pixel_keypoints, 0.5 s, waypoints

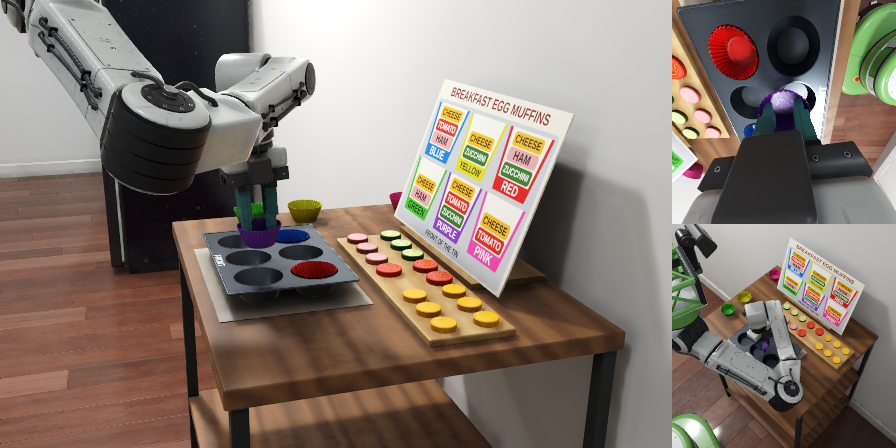R -119 3 1144, 6 94 33, -93 17 -34, 28. Base. Camera 442, 0 -95 -31

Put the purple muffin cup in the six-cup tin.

R405398512428505512395514511 B500500500
